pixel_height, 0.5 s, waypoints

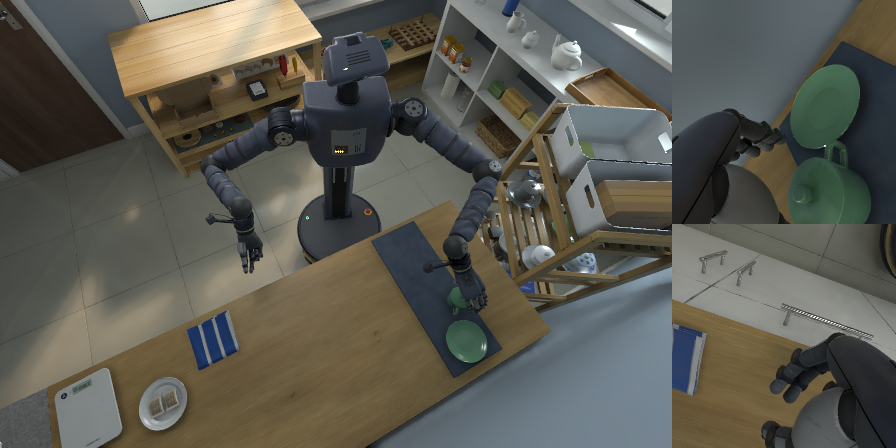R -295 1051 359, 11 33 -94, -4 94 33, 24, tips 15 27 124, 24 66 125, 6 66 126, -10 40 66, -22 39 59. L 452 1087 281, 29 96 1, -32 9 94, 95, tips 15 9 124, 21 -100 126, 4 -102 126, -13 -103 122, -28 -101 104. Base. Camera 1201, 1 89 45, 100 -1 0

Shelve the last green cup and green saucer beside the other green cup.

R246268150500500500501t500500500i500500500m500501500r500500499l500500500 L463295114500456500499t500500500i500498500m500500500r500500500l500500500 B500500500
